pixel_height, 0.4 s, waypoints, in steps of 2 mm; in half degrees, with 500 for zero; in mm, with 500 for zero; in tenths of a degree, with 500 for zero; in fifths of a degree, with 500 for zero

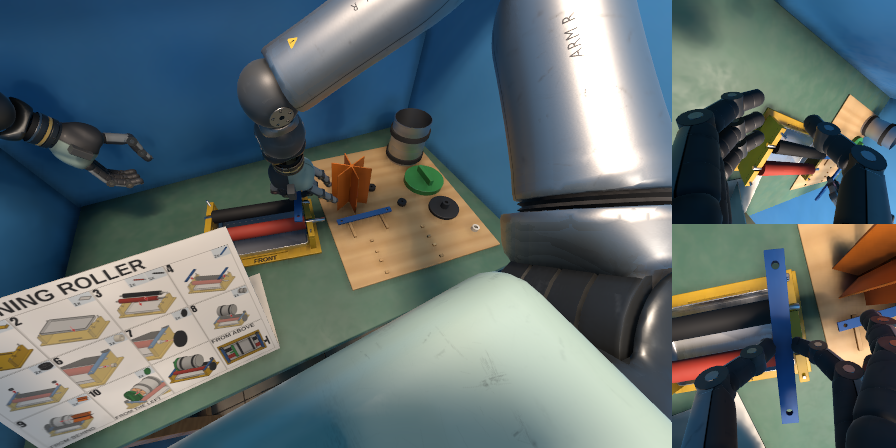R -93 441 413, -3 94 34, 100 0 10, 11, tips 0 -16 144, 23 77 145, 0 13 146, -23 88 141. L -484 404 469, 38 85 38, 60 -53 60, 38, tips 0 29 145, 23 -27 147, 0 -27 147, -23 -27 146. Base. Head -27 54. Camera 1413, 0 81 59, 100 0 0

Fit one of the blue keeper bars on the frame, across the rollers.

R295199474502489500489t500520490i500501500m500469482r500501499 L137165505500500500501t500501500i500500500m500500500r500500500 B500500500
